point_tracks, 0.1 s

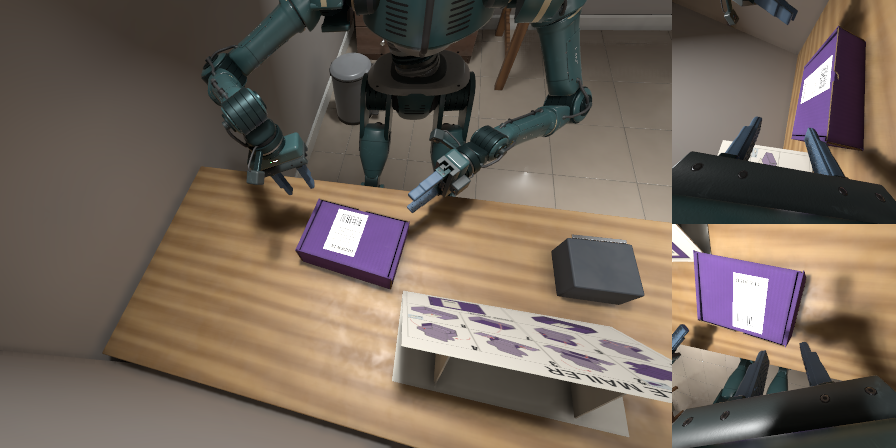R -82 -86 688, 36 51 78, -93 24 27, 43. L 169 -50 663, -79 61 -5, 18 31 93, 60. Base. Camera 726, -13 -47 -88
0: (270.5, 146.9, 0.594)
1: (311.3, 180.6, 0.680)
2: (285.8, 188.4, 0.697)
10: (456.4, 166.6, 0.669)
11: (412.4, 206.6, 0.700)
12: (414.7, 192.5, 0.625)
base: (0.000, 0.000, 0.000)

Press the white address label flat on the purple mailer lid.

0: (247.8, 138.8, 0.598)
1: (294.6, 172.4, 0.681)
2: (263.3, 182.3, 0.703)
